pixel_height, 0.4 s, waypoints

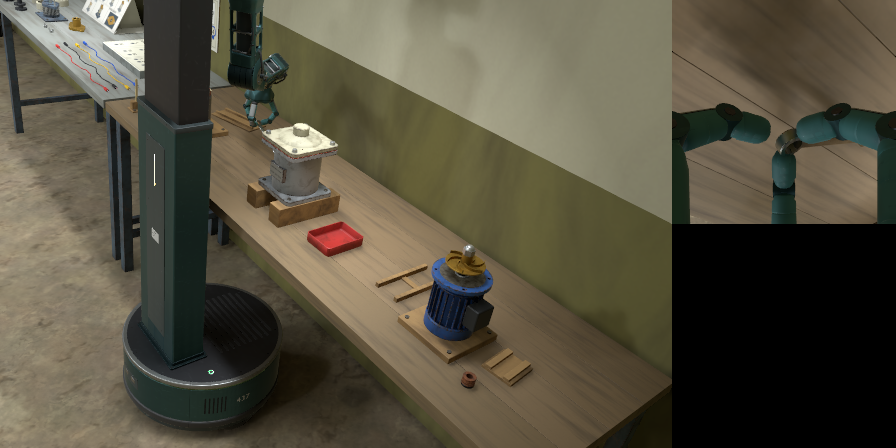R -151 900 2129, 0 100 0, 70 0 -71, 22, tips 0 -20 136, 17 10 136, -17 10 136. Base. Camera 986, 7 51 86, 99 -13 0

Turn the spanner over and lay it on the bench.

R261119115500500500498t500500500i499499499m501499499 B500500500
